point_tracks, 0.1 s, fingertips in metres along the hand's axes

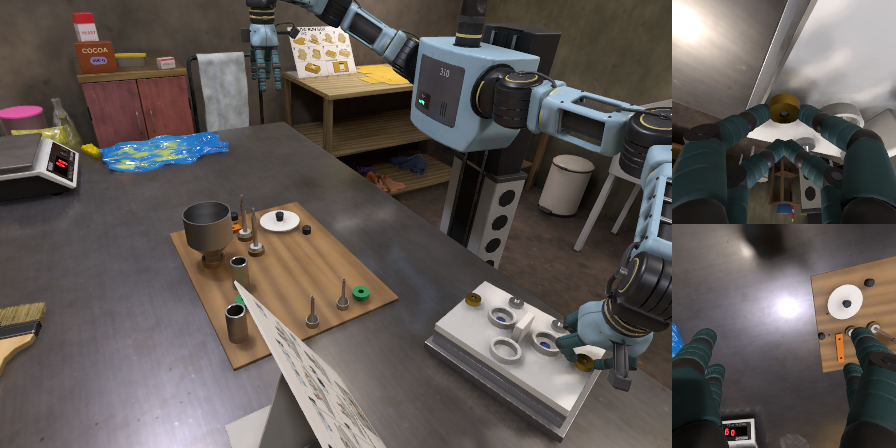R -182 -372 1047, -4 85 53, 34 51 -79, 112, tips 19 -66 131, 19 66 131, -19 66 131, -19 -66 131. L 395 197 639, 12 56 82, -93 -22 29, 20, tips 19 18 130, 19 -18 130, -19 -4 131, -19 5 130. Base. Camera 578, 4 -85 -53
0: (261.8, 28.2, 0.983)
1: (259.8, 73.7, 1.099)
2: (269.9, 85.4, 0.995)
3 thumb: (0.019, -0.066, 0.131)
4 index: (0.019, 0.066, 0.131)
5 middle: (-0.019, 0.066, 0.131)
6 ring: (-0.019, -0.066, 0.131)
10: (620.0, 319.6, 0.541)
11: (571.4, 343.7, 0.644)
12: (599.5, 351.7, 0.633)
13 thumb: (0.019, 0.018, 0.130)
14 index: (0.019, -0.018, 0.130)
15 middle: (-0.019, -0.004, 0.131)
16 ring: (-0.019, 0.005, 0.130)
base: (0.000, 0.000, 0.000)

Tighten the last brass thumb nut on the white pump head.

0: (261.9, 28.1, 0.983)
1: (259.9, 73.7, 1.099)
2: (270.0, 85.3, 0.995)
10: (614.4, 317.8, 0.542)
11: (578.7, 344.7, 0.642)
12: (596.6, 351.9, 0.631)
13 thumb: (0.019, -0.011, 0.114)
14 index: (0.019, 0.025, 0.100)
15 middle: (-0.019, 0.036, 0.093)
16 ring: (-0.019, -0.033, 0.095)
